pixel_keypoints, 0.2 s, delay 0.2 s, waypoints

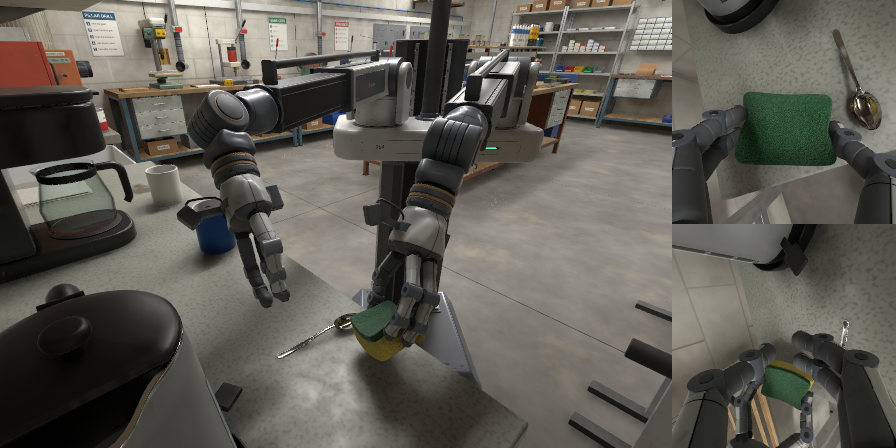R -74 79 426, 36 90 -24, -33 37 87, 14, tips 0 -16 145, 12 15 147, -12 16 146. L 64 121 450, -37 93 -8, -26 -2 96, 73, tips 0 47 145, 12 -42 147, -12 -44 147. Camera 377, 0 -90 -44

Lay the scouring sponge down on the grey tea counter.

R409462499442586493435597502t500500500i500501500m500500500 L593528481539643449580678496t500496500i500503500m500505500
